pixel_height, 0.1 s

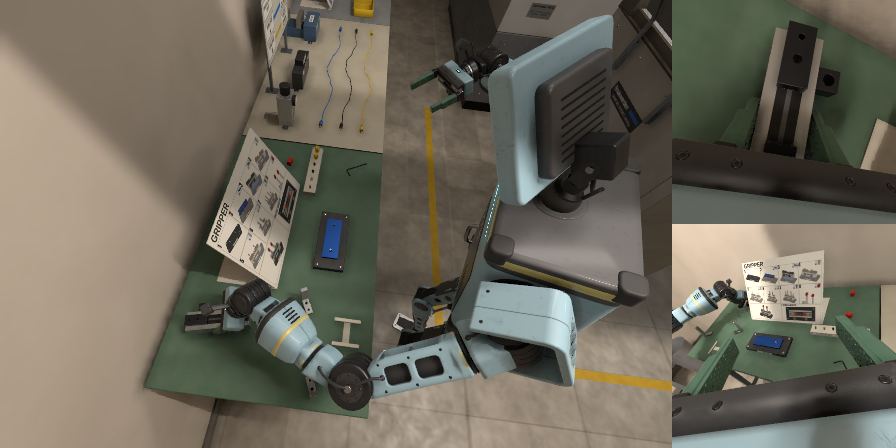R 292 582 808, -87 36 -34, -33 9 94, 110. L -277 952 256, -57 82 -6, -11 0 99, 54. Base. Camera 984, 5 85 53, 100 -6 0

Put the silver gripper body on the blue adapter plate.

L218318032500500500488 B500500500
